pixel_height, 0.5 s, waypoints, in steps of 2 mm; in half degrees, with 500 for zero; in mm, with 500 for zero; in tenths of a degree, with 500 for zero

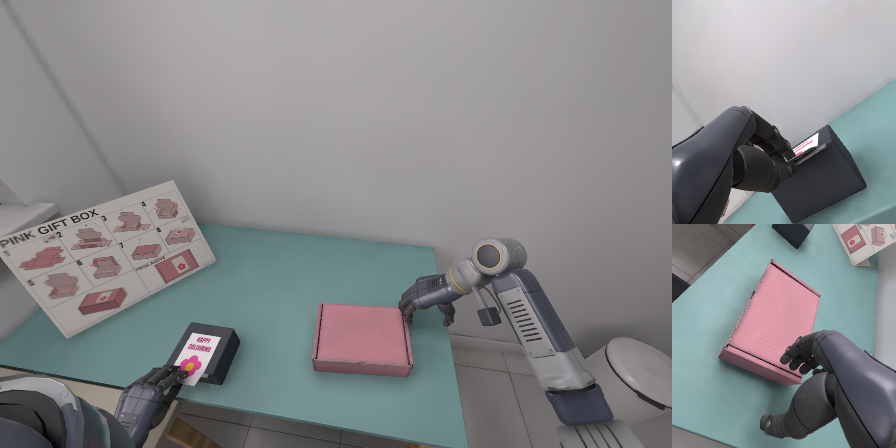R 214 578 318, 18 98 -4, -96 18 21, 66, tips 15 7 125, 21 87 125, 4 87 125, -12 89 122, -27 88 110. L -337 631 209, 11 64 76, -10 77 -63, 0, tips 15 -42 124, 21 -54 125, 4 -54 126, -13 -52 122, -28 -50 109. Base. Camera 1447, 0 66 75, 100 0 0

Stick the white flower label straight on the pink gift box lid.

R427319435500500500501t500500500i500500500m500500500r500500500l500502500 L169375429499500500500t502485494i499509496m500507496r501505499l500499500 B500500500
